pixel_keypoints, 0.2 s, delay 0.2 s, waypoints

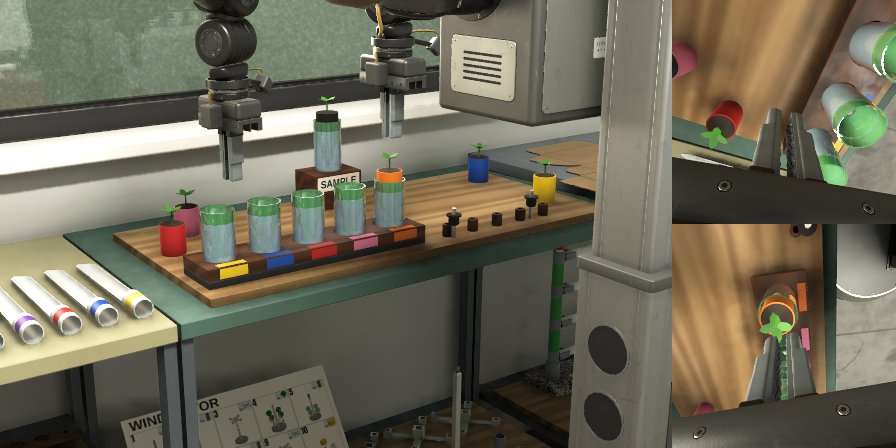R 92 -155 1600, 0 96 29, 63 22 -75, 7. L -166 -83 1560, 2 96 28, 65 20 -73, 7. Base. Camera 518, -1 -96 -29

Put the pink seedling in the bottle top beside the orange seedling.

R608268533598371536616376529 L360316550376427538351416559 B500500500
